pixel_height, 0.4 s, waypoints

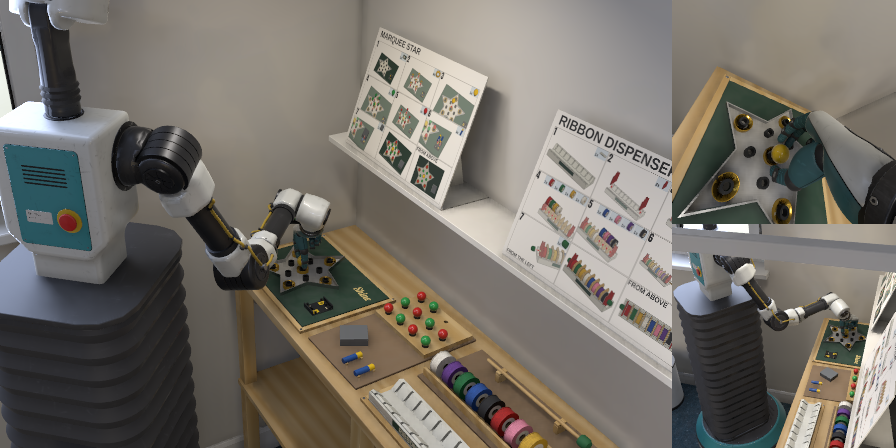R -72 1109 1775, 1 100 -1, -19 1 98, 38, tips 15 21 124, 23 73 125, 6 73 125, -10 40 66, -22 39 59. Base. Camera 1160, 1 49 87, 100 -1 0

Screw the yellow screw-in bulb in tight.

R302257051500417501495t500503500i500497500m500497500r500500500l501500501 B500500500
